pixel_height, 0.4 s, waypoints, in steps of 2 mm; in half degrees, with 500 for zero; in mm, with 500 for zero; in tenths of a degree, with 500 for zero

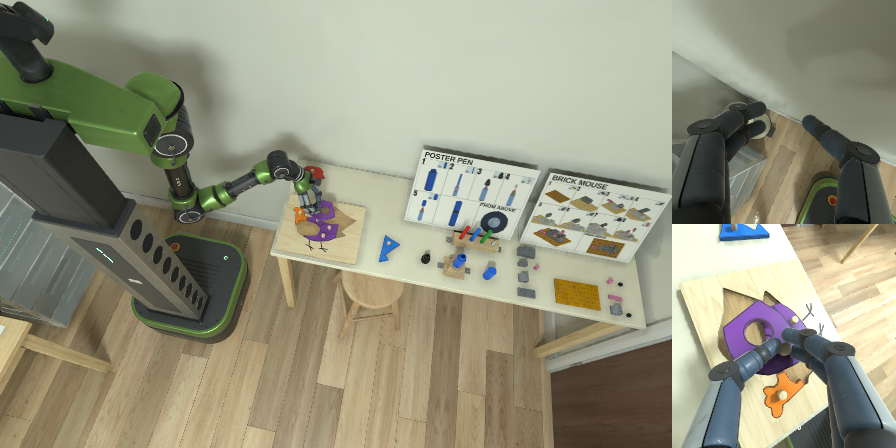R -18 1307 750, 40 76 -51, -52 -28 -81, 3, tips 0 -11 145, 12 6 145, -12 12 146. L -958 1305 1167, -32 77 55, 95 27 18, 39, tips 0 29 145, 12 -27 146, -12 -27 146. Base. Camera 2176, 4 88 47, 100 -4 0

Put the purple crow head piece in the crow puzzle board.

R322205423497534497497t500505498i500500500m500493497 L088114435500500500501t500500500 B500500500
